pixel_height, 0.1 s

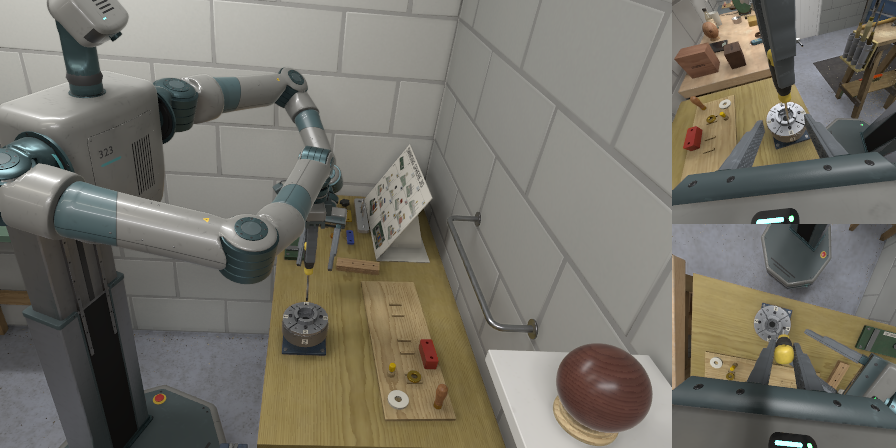R -2 772 1043, 0 100 0, -13 0 99, 31. L 13 846 1095, -11 61 -78, -99 0 14, 75. Camera 1043, 5 54 84, 100 -8 0

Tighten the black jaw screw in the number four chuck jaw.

R309253268500508500490 L314263197
